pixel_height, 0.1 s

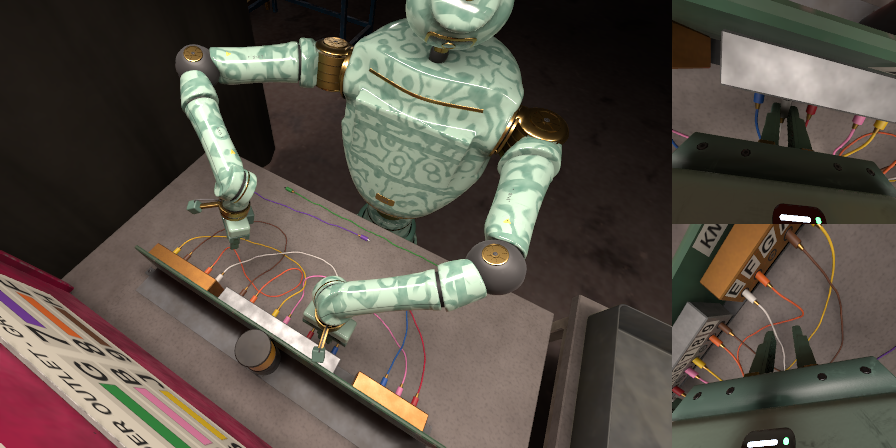R -246 715 381, -25 96 -12, -41 1 91, 24. L 4 782 154, -7 99 -13, -87 0 50, 12. Base. Camera 842, 3 85 52, 100 -4 0

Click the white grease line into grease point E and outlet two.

R232239127 L323339060500500500488 B500500500
